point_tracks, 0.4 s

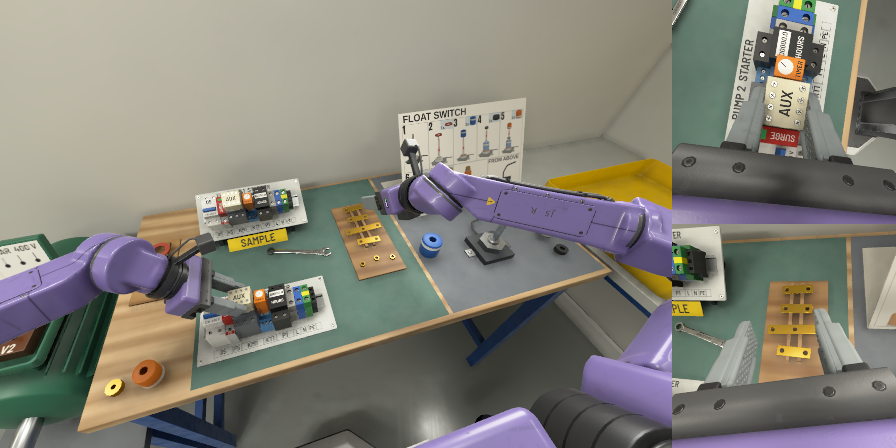R 100 -60 619, -35 -4 94, 89 -33 32, 58. L -195 148 528, 56 44 70, 28 70 -66, 37. Base. Camera 584, 0 -69 -72
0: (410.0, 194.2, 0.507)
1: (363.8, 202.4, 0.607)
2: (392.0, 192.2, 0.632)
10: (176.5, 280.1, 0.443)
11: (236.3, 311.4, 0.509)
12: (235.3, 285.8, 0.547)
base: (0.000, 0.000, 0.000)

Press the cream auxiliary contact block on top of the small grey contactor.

0: (409.5, 193.7, 0.508)
1: (363.5, 202.0, 0.608)
2: (391.6, 191.8, 0.633)
10: (176.7, 280.0, 0.444)
11: (236.2, 309.0, 0.512)
12: (235.4, 287.8, 0.543)
